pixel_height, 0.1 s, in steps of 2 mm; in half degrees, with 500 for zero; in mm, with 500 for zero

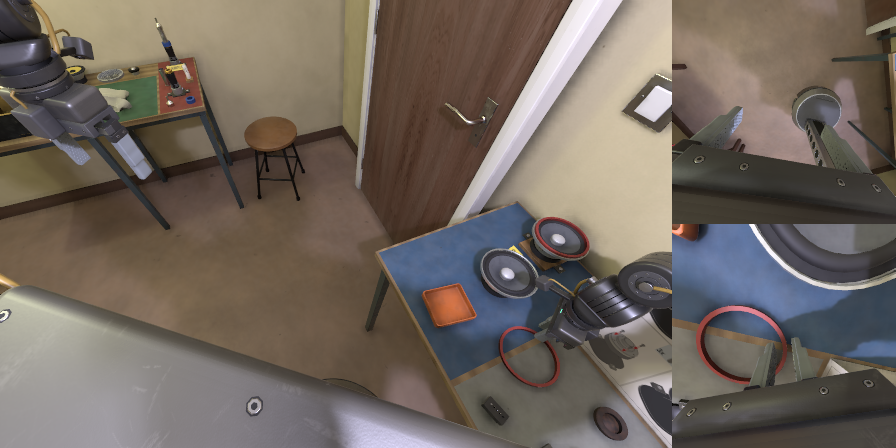R 503 697 185, 0 100 0, 65 0 76, 22. L -360 301 339, 0 100 0, 96 0 -27, 110. Camera 1509, 0 81 59, 100 0 0

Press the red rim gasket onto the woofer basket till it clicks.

R539332399500500501500 L109161604
